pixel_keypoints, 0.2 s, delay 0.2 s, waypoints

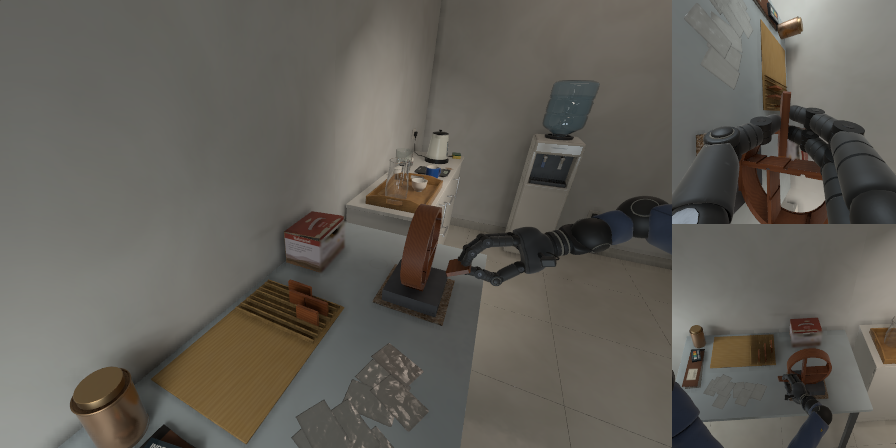R 328 99 731, -93 28 23, -32 -93 -16, 4, tips 0 -14 176, 15 14 177, -15 13 178. Base. Camera 657, 0 -89 -45

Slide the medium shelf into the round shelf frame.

R670539604623554603622546603t500516492i500488495m500485494 B500500500
